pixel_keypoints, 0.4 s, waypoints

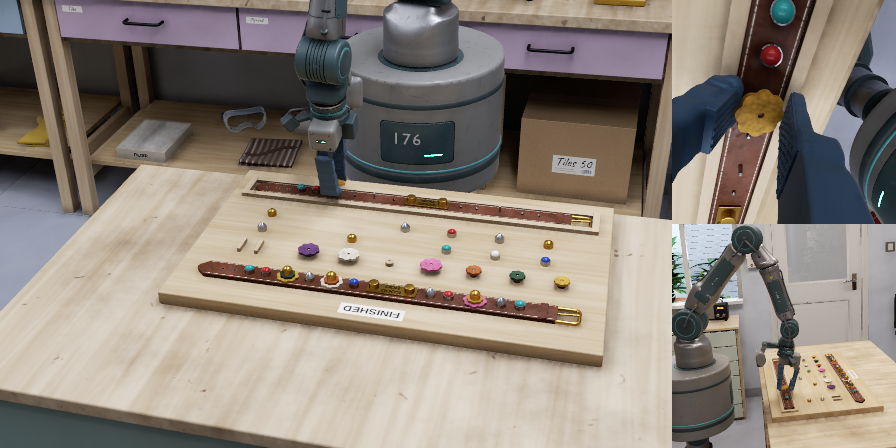R 1 -86 1753, 9 74 67, 26 -66 70, 31. Camera 888, -3 -86 -51

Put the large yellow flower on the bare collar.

R494356503496447504502423502
